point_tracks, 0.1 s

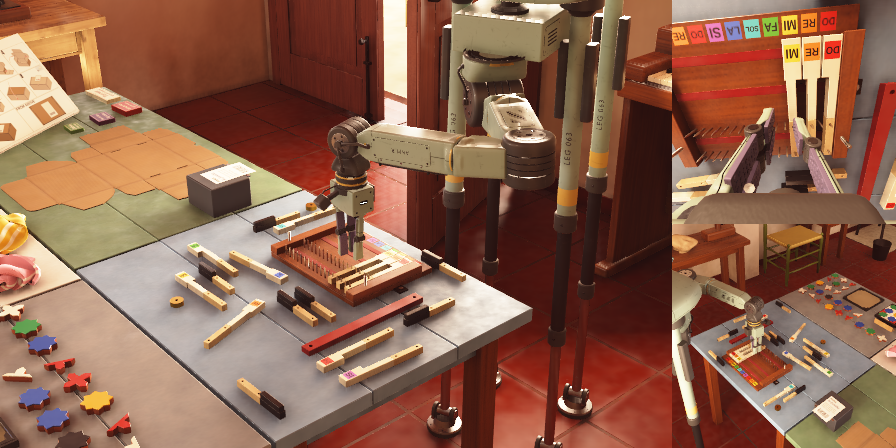R 36 50 1984, 3 89 45, 55 36 -75, 24. Base. Camera 999, -3 -89 -45
0: (350.8, 194.6, 1.930)
1: (346.3, 243.1, 2.001)
2: (358.1, 251.1, 1.968)
base: (0.000, 0.000, 0.000)

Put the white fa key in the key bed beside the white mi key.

0: (327.6, 192.9, 1.942)
1: (326.0, 240.5, 2.014)
2: (333.2, 249.6, 1.977)
